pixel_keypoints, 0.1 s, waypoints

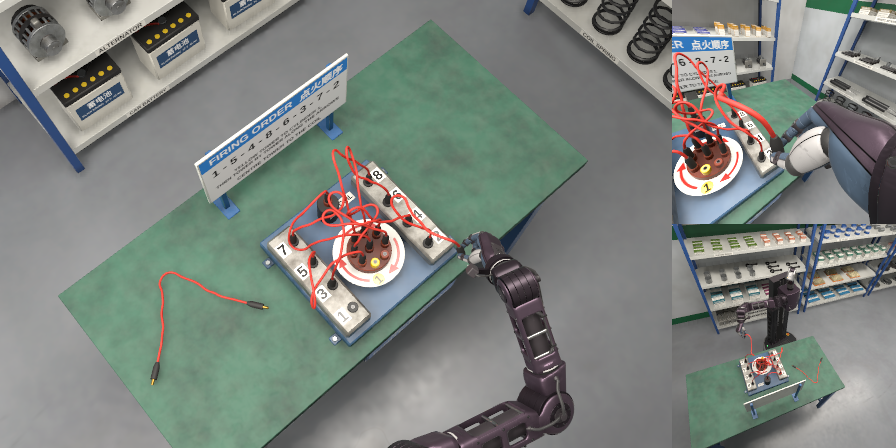R 269 58 1526, -50 18 85, 28 -89 36, 2, tips 13 30 104, 13 51 105, 6 38 53, -8 35 47, -18 35 42. Base. Camera 1744, 1 -38 -93

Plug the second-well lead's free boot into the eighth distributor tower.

R664525501624543501625533500t504527487i505472486m500500500r500500500l501499501 B497505501
